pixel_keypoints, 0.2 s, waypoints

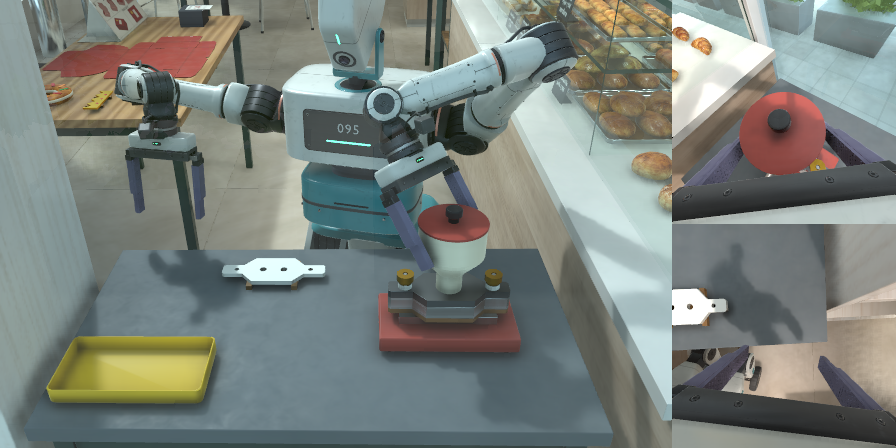R -354 -31 1402, -1 92 40, -97 -10 21, 128. L 194 36 1095, 45 89 -1, -74 37 -56, 128. Base. Camera 788, -3 -85 -52

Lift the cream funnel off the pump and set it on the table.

L582434501586556501641507498 B500500500
